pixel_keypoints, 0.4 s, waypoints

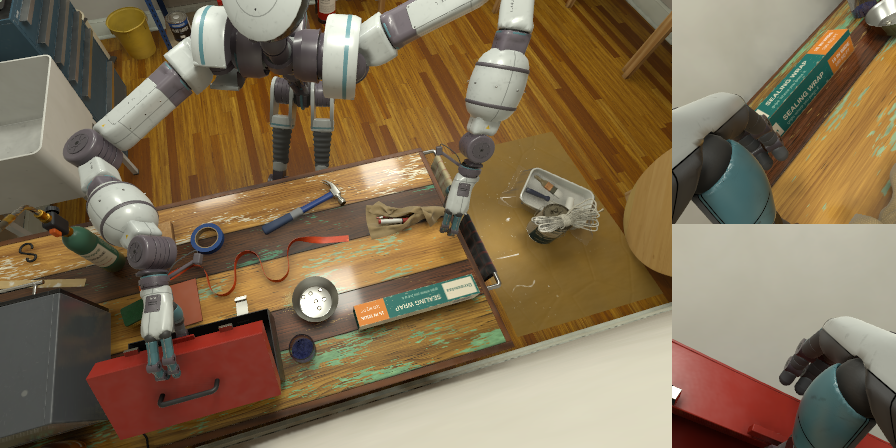R -371 309 848, 16 90 42, 9 41 -91, 71, tips 21 13 153, 30 104 155, 6 104 155. L 365 -24 1196, -1 47 88, 18 -87 46, 75, tips 21 -10 153, 30 -106 155, 6 -106 155. Base. Camera 1192, 0 -44 -90

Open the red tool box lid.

R319666438345696454334745464t500500501i500501500 L619459500609468502608508498t500500500i500500500m500500500 B500500500
